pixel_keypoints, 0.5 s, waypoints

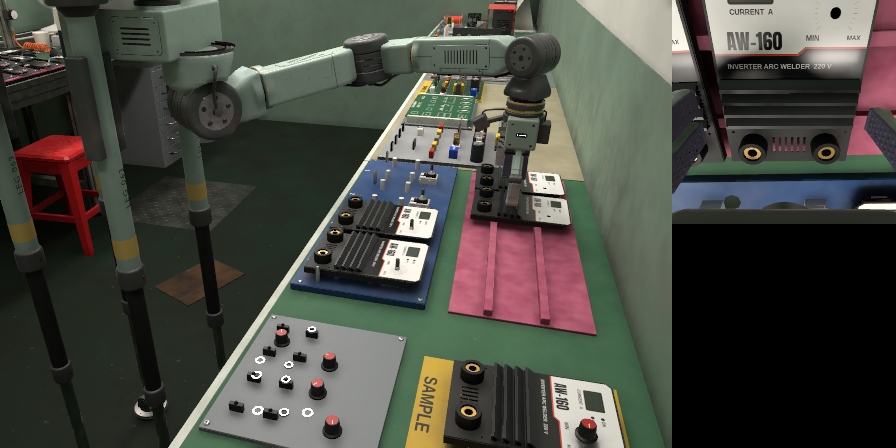R 329 -62 1039, 0 89 45, -30 43 -85, 120. Base. Camera 1264, 0 -89 -45

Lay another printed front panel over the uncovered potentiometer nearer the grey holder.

R680375507673446506670490506 B500500500
